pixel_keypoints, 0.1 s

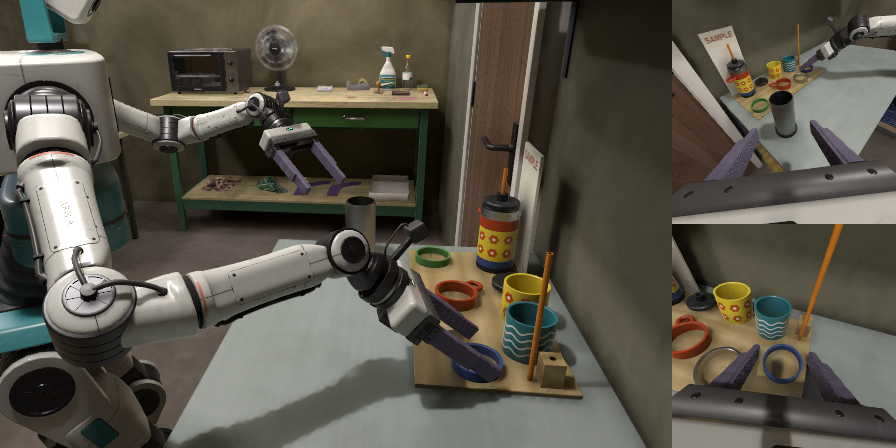R 209 184 731, 78 56 27, 5 38 -92, 89. L -28 -93 1114, 58 74 -34, -72 27 -64, 95. Camera 489, -1 -93 -38

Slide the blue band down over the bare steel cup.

R579632506
